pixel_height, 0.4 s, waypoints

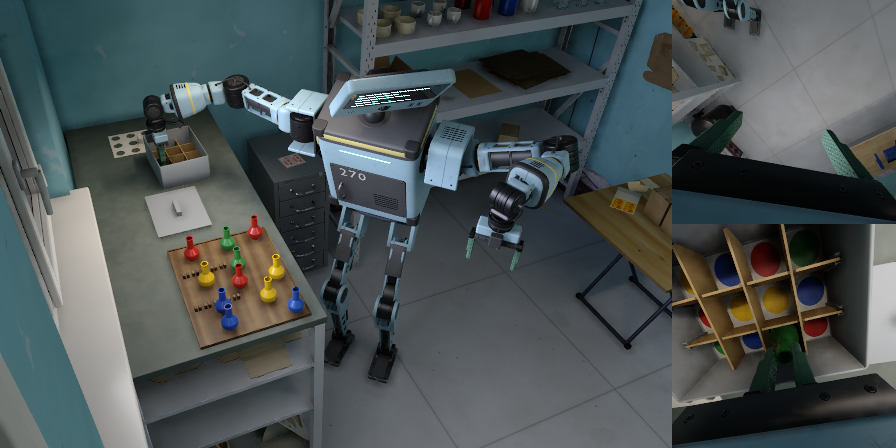R -625 1287 1936, 0 100 0, 46 0 -89, 21. L 461 1114 1212, 0 100 0, 93 0 -38, 110. Base. Camera 1376, 2 64 77, 100 -3 0

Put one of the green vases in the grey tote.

R161155089500500500515 L490258262 B500500500
